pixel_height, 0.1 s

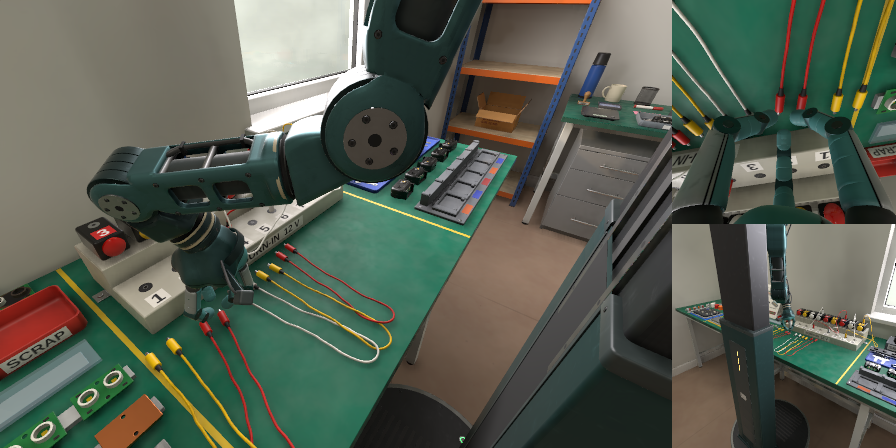R -193 400 338, -18 98 10, -96 -16 -24, 18, tips 0 -18 152, 15 9 152, -15 9 152. Base. Camera 442, 1 58 82, 100 -2 0

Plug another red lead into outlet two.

R221311028511512500501t500500500i500500500m500500500 B500500500
